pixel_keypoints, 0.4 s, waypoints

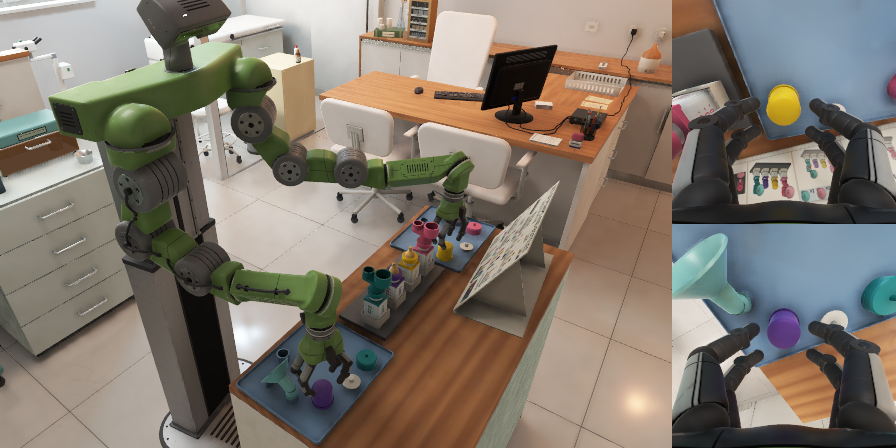R -31 346 1076, 1 84 54, 87 -27 41, 53, tips 18 -34 146, 18 35 146, -18 35 147, -18 -34 146. L 351 47 1530, 1 84 55, 77 -35 53, 54, tips 19 35 146, 18 -34 146, -18 -36 146, -18 35 146. Base. Camera 952, -1 -84 -55

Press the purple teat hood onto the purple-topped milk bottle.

R484688515472752516498733513t500501500i500499500m500499500r500501500 L613484510615526508601537511t500498500i500501500m500502500r500499500
